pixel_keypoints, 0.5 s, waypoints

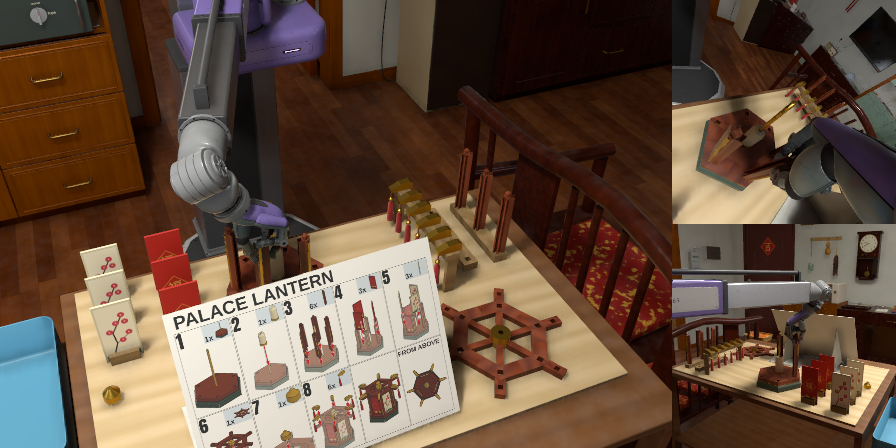R -131 51 1227, 0 84 54, 73 -37 58, 9, tips 17 39 123, 23 60 121, 3 65 121, -8 31 78, -18 32 70. Base. Camera 1803, -1 -77 -64

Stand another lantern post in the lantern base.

R421462507420555508428548504t500515494i498494498m501493497r500500499l501500500 B500500500
